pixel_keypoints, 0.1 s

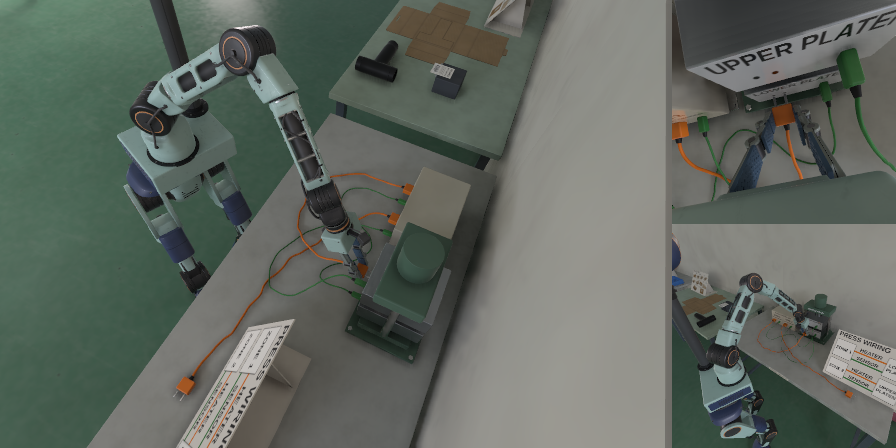R 65 119 1102, 33 65 68, -42 75 -51, 33. Base. Camera 1071, 6 -54 -84

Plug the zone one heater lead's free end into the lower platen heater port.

R513524498526559491524568506 B500500500
